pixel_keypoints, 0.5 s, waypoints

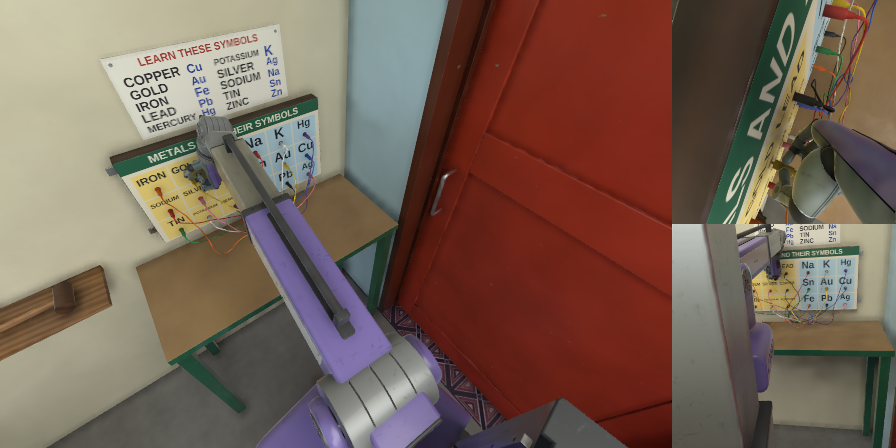R -428 -125 889, -88 39 28, 41 34 85, 0, tips 16 37 105, 19 56 103, 7 32 70, -8 29 64, -17 31 56. Base. Camera 855, 0 -67 -74

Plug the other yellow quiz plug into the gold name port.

R385406507350429502358436511t505522484i505481485m500500500r500500499l500500500 B500500500
